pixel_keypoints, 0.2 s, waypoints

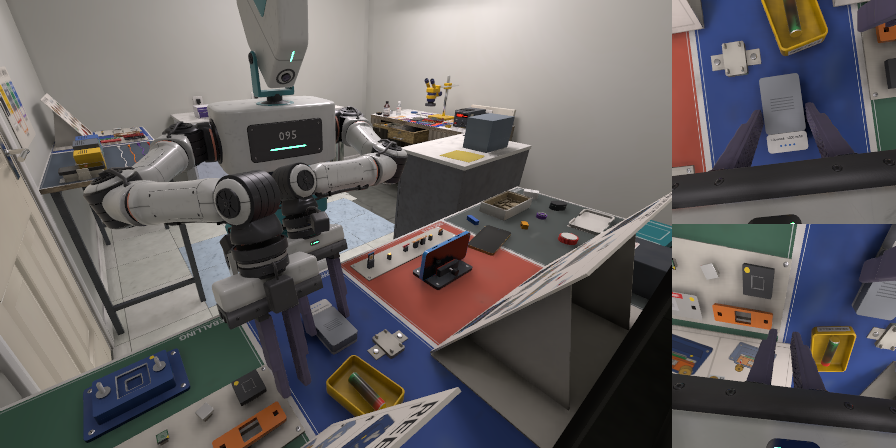R -60 216 436, 18 96 21, 81 -27 53, 21. L -16 176 586, 22 96 18, -81 28 -51, 63. Base. Camera 457, -1 -88 -48

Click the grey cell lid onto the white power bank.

R437613500 L476550500469656496510624504 B500500500
